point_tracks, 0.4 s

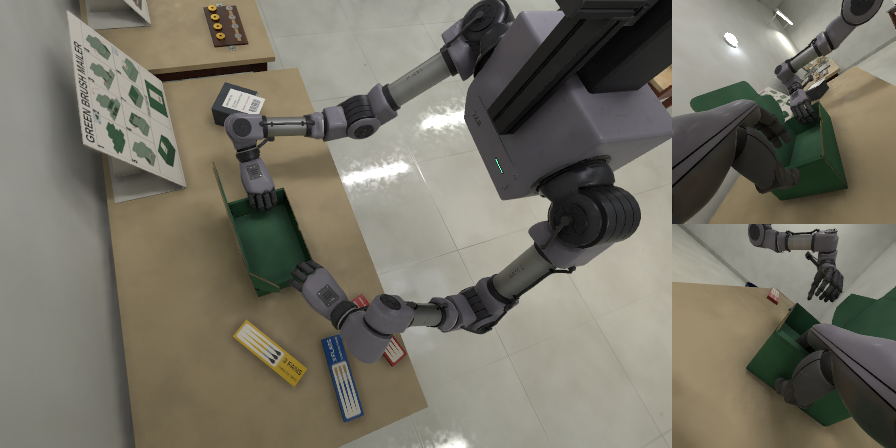R -203 -69 995, -5 59 81, 47 73 -50, 9, tips 15 40 121, 22 64 124, 5 64 124, -12 64 121, -32 64 109. L -62 132 821, -45 -1 89, 48 84 25, 39, tips 15 -20 124, 23 -73 125, 5 -74 125, -13 -74 121, -34 -74 109. Base. Camera 1718, 17 -39 -91
0: (261.4, 170.8, 0.898)
1: (264.7, 196.3, 1.002)
2: (268.3, 203.0, 0.988)
3: (0.015, 0.040, 0.121)
4: (0.022, 0.064, 0.124)
5: (0.005, 0.064, 0.124)
6: (-0.012, 0.064, 0.121)
7: (-0.032, 0.064, 0.109)
10: (331.3, 285.5, 0.713)
11: (315.7, 286.5, 0.828)
12: (303.6, 267.3, 0.813)
13: (0.015, -0.020, 0.124)
14: (0.023, -0.073, 0.125)
15: (0.005, -0.074, 0.125)
16: (-0.013, -0.074, 0.121)
17: (-0.034, -0.074, 0.109)
base: (0.000, 0.000, 0.000)

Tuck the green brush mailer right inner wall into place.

0: (259.8, 167.7, 0.904)
1: (265.0, 196.8, 1.001)
2: (267.4, 201.1, 0.990)
3: (0.019, 0.064, 0.110)
4: (0.021, 0.046, 0.118)
5: (0.005, 0.055, 0.121)
6: (-0.012, 0.061, 0.120)
7: (-0.032, 0.060, 0.108)
10: (331.3, 285.5, 0.713)
11: (315.7, 286.6, 0.828)
12: (303.6, 267.3, 0.813)
14: (0.023, -0.074, 0.125)
15: (0.005, -0.073, 0.125)
